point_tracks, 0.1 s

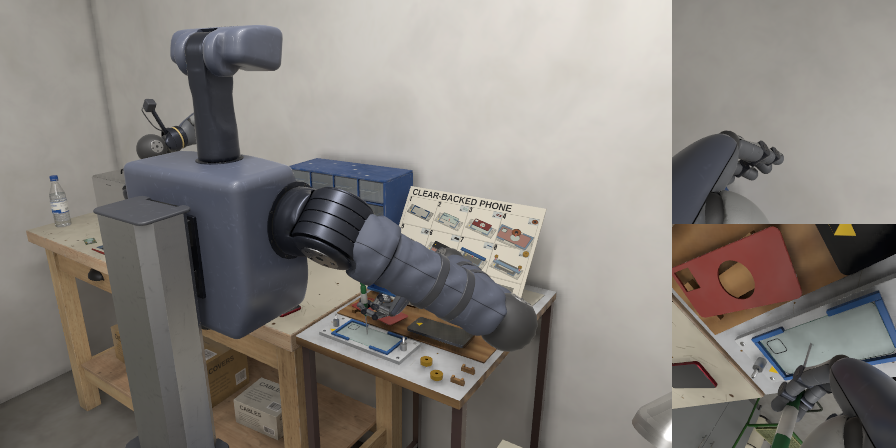R 67 162 1310, -95 -10 29, 0 94 33, 49, tips 16 13 124, 25 76 125, 4 77 125, -10 43 56, -22 41 51. L -286 -291 1449, 97 -25 7, 18 44 -88, 96, tips 15 12 123, 21 -106 124, 4 -106 125, -13 -107 122, -28 -104 102. Base. Camera 701, -4 -95 -32
0: (413.0, 298.3, 1.274)
1: (363.4, 277.9, 1.298)
2: (362.9, 303.9, 1.321)
3: (0.016, 0.013, 0.124)
4: (0.025, 0.076, 0.125)
5: (0.004, 0.077, 0.125)
6: (-0.010, 0.043, 0.056)
7: (-0.022, 0.041, 0.051)
10: (181.9, 123.5, 1.440)
11: (226.7, 118.8, 1.398)
12: (226.7, 107.5, 1.500)
13: (0.015, 0.012, 0.123)
14: (0.021, -0.106, 0.124)
15: (0.004, -0.106, 0.125)
16: (-0.013, -0.107, 0.122)
17: (-0.028, -0.104, 0.102)
base: (0.000, 0.000, 0.000)

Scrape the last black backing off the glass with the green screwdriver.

0: (417.0, 299.8, 1.271)
1: (367.2, 282.2, 1.297)
2: (366.7, 302.6, 1.315)
3: (0.016, 0.024, 0.123)
4: (0.024, 0.074, 0.125)
5: (0.006, 0.075, 0.124)
6: (-0.010, 0.044, 0.056)
7: (-0.021, 0.041, 0.052)
10: (182.2, 123.5, 1.441)
11: (227.0, 118.8, 1.398)
12: (226.9, 107.5, 1.500)
